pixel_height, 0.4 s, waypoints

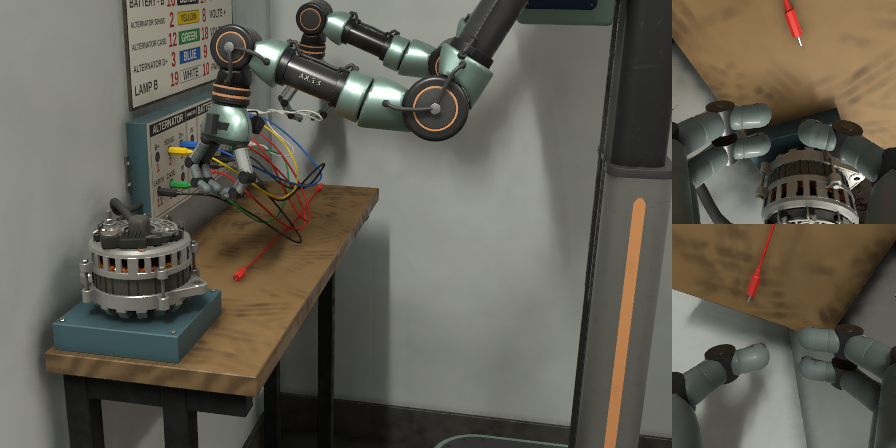R -66 333 1865, -9 99 12, -97 -6 -24, 19, tips 0 -18 129, 12 17 131, -12 17 130. L -183 349 1259, -15 99 -8, 79 6 -62, 18, tips 0 18 130, 12 -16 130, -12 -17 130. Base. Camera 501, 0 30 95, 100 -1 0

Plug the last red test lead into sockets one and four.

R320175034500553502499t500500499i500500500m500499500 L239259033501448500500t500500500i500500500m500500500 B500500500
